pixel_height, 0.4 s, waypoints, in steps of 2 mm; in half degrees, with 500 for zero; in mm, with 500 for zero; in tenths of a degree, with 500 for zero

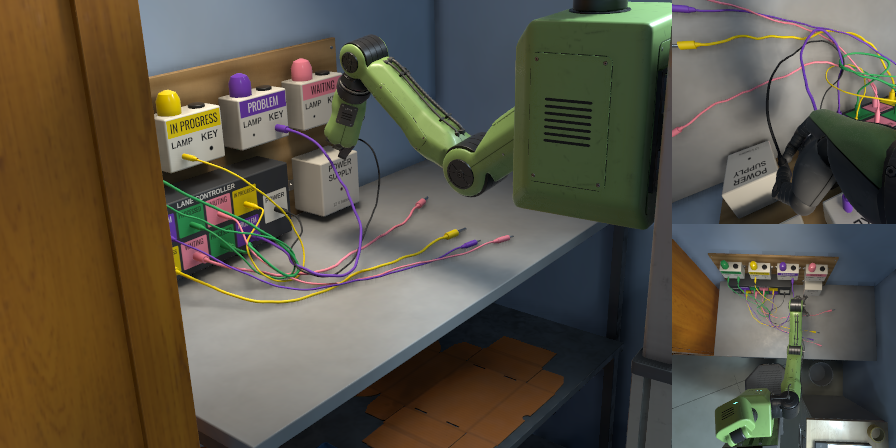R -5 430 1598, -11 46 88, -32 82 -47, 1, tips 18 34 107, 19 57 108, 7 44 65, -10 42 57. Base. Camera 1455, -2 36 93, 100 6 0

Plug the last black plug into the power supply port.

R345137512500500500499t500504499i501496498m500500500r500501499 B500500473
